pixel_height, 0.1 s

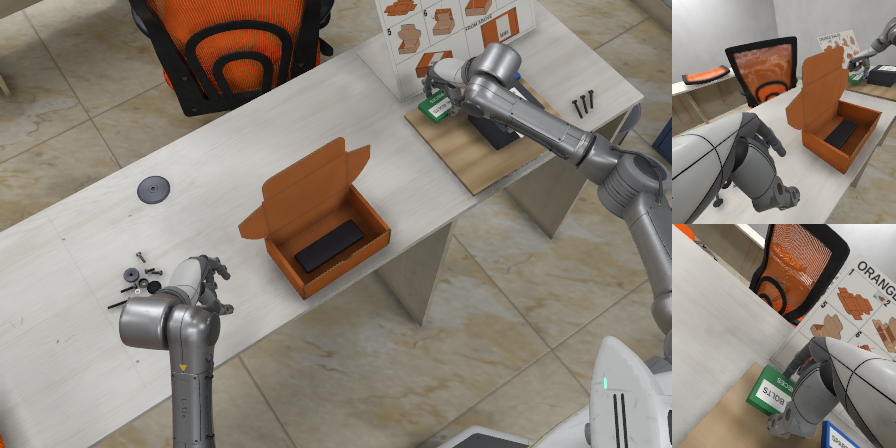R 224 1243 973, 0 100 0, -64 0 77, 36, tips 13 14 134, 16 85 136, 7 48 72, -11 45 63. L -210 1157 478, 42 90 8, 19 0 -98, 31, tips 13 -18 134, 16 -83 136, 7 -47 80, -11 -44 71. Base. Camera 1302, -1 88 47, 100 1 0

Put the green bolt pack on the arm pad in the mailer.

R427102088501500501485t501518498i501483498m500500497r500500498 L225290145500500500501t500500500i500500500m500500499r500500499 B500500500
